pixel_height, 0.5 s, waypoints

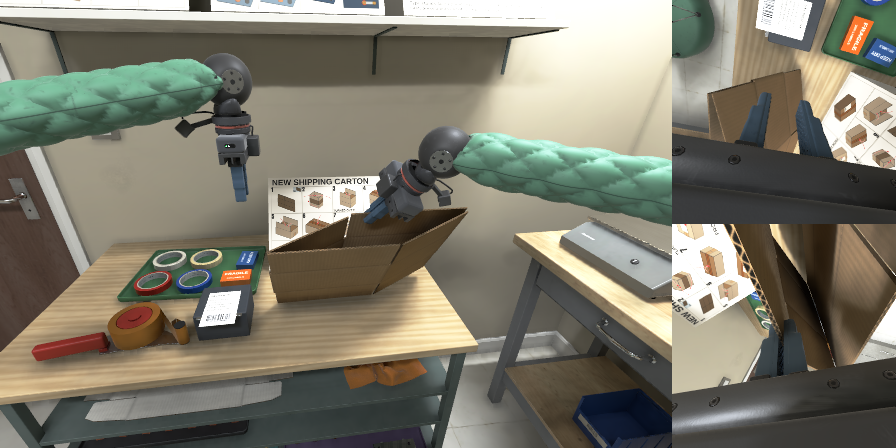R 73 278 606, -55 75 37, 13 51 -85, 3. L -194 220 600, 0 100 0, -15 0 99, 28. Base. Camera 572, 0 44 90, 100 0 0

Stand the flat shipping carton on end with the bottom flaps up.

R362198313445501493497 L241192352 B500500500
